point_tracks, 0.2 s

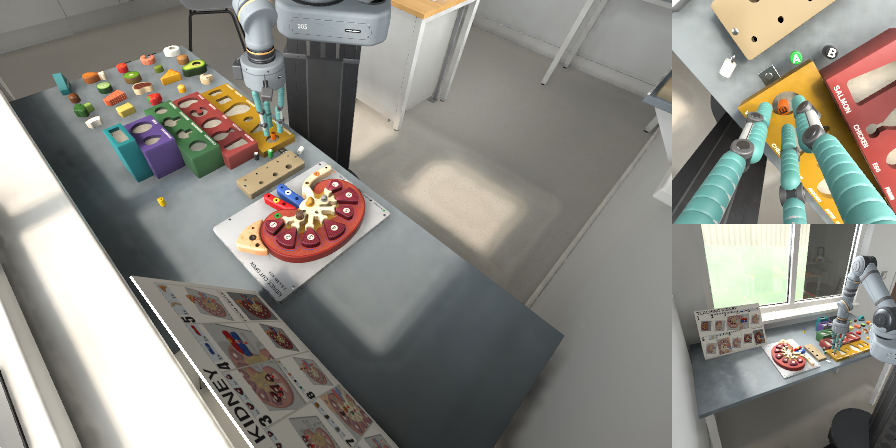R -178 -269 949, -3 59 81, -59 64 -49, 28. Base. Camera 653, 4 -60 -80
0: (265.3, 86.9, 0.852)
1: (276.8, 122.1, 0.961)
2: (265.0, 130.6, 0.937)
base: (0.000, 0.000, 0.000)

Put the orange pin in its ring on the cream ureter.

0: (266.1, 92.5, 0.865)
1: (277.3, 126.6, 0.973)
2: (265.7, 135.2, 0.950)
